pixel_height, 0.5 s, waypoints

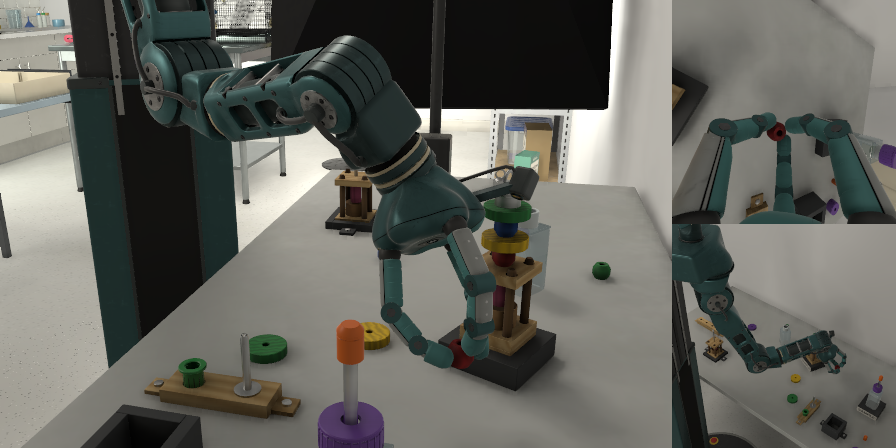R 105 284 504, 25 81 -54, -61 -30 -73, 17, tips 0 -20 152, 9 5 147, -17 10 151. Base. Camera 372, 0 33 94, 100 1 0

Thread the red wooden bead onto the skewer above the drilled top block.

R436240143501482500485t500507497i500500500m509495496 B500500500
